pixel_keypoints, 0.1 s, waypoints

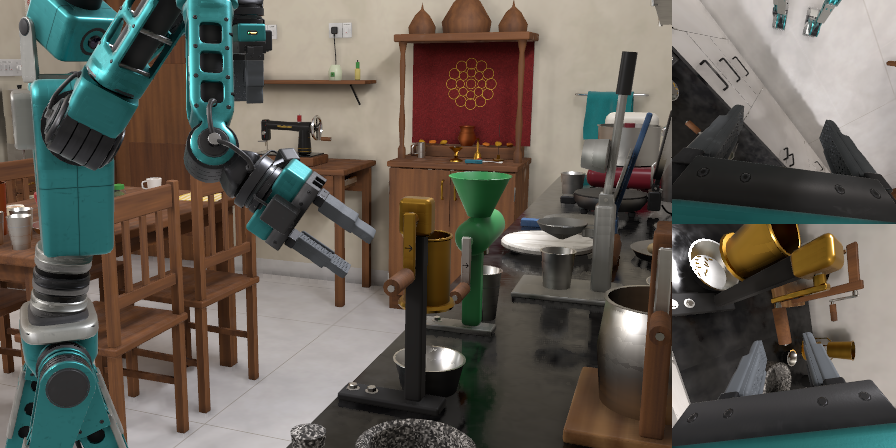R 20 31 958, 82 57 5, 54 -75 -38, 46. L -160 -230 1401, 1 98 20, -38 -18 91, 94. Camera 456, -1 -98 -20

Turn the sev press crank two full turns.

R447460499510573500540519502 L408205500
